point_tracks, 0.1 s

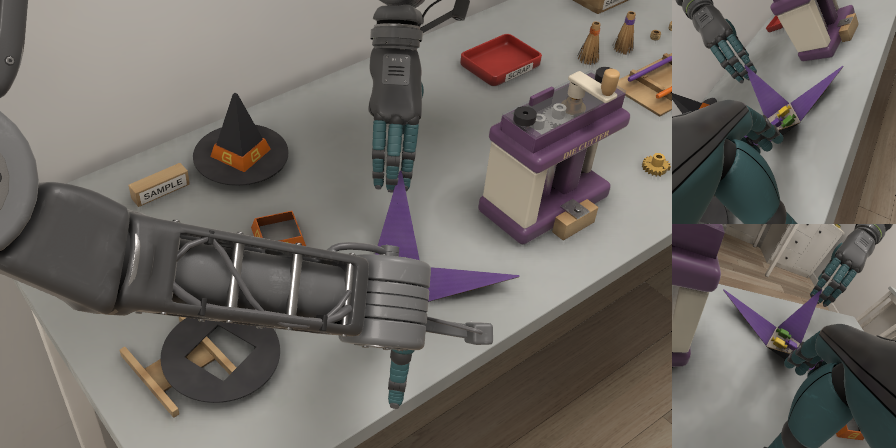R 86 -93 1178, 0 73 68, -7 68 -73, 96, tips 15 -12 123, 21 105 124, 4 107 125, -13 107 122. L 64 133 941, 1 72 70, -7 69 -72, 96, tips 15 12 123, 21 -106 124, 4 -107 125, -12 -107 122. Base. Camera 826, 0 -72 -69
0: (405.7, 75.5, 1.095)
1: (401.2, 125.6, 1.220)
2: (399.4, 180.6, 1.135)
3: (0.015, -0.012, 0.123)
4: (0.021, 0.105, 0.124)
5: (0.004, 0.107, 0.125)
6: (-0.013, 0.107, 0.122)
10: (400.5, 271.3, 0.858)
11: (394.5, 394.5, 0.900)
12: (396.7, 306.8, 0.983)
13: (0.015, 0.012, 0.123)
14: (0.021, -0.106, 0.124)
15: (0.004, -0.107, 0.125)
16: (-0.012, -0.107, 0.122)
base: (0.000, 0.000, 0.000)

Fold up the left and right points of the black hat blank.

0: (405.8, 74.8, 1.080)
1: (400.6, 130.2, 1.201)
2: (399.0, 182.6, 1.113)
4: (0.020, 0.107, 0.124)
5: (0.005, 0.107, 0.125)
10: (401.4, 253.3, 0.860)
11: (394.9, 373.6, 0.909)
12: (397.3, 284.9, 0.987)
14: (0.020, -0.106, 0.123)
15: (0.005, -0.107, 0.125)
